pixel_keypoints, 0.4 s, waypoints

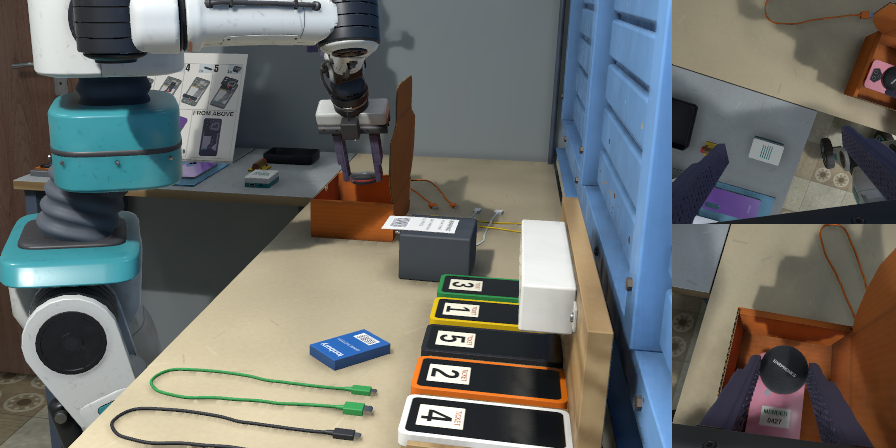R 53 -99 1601, 15 70 70, 98 1 -22, 52. L -37 -379 1771, 0 96 28, 24 27 -93, 128. Base. Camera 441, 0 -96 -28

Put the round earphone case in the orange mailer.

R519391508512459507542459508 B500500500
